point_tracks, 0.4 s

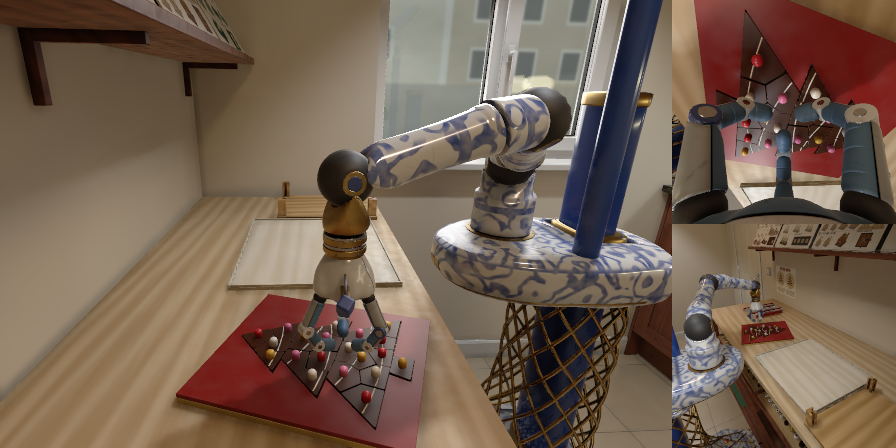R 10 180 596, -1 95 31, -87 -16 47, 28, tips 0 -22 133, 19 11 132, -19 11 132. Base. Camera 435, 2 -95 -32
0: (343.2, 270.0, 0.558)
1: (356.3, 348.6, 0.584)
2: (328.1, 338.7, 0.607)
3: (0.000, -0.022, 0.133)
4: (0.019, 0.011, 0.132)
5: (-0.019, 0.011, 0.132)
base: (0.000, 0.000, 0.000)

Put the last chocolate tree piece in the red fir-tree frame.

0: (321.7, 203.0, 0.559)
1: (348.7, 290.0, 0.569)
2: (297.8, 272.1, 0.624)
3: (0.000, -0.050, 0.146)
4: (0.042, 0.024, 0.146)
5: (-0.042, 0.024, 0.146)
